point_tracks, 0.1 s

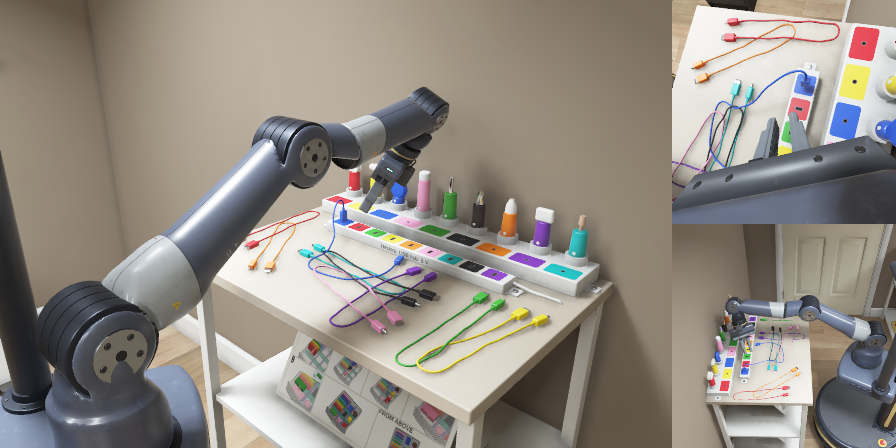R 64 -41 1166, -47 77 44, 25 -36 90, 18. Base. Camera 481, 0 -93 -37
0: (396.4, 155.0, 1.114)
1: (364.4, 206.2, 1.149)
2: (368.1, 200.2, 1.183)
base: (0.000, 0.000, 0.000)

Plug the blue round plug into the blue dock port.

0: (394.0, 152.1, 1.110)
1: (368.3, 207.9, 1.138)
2: (369.7, 201.7, 1.173)
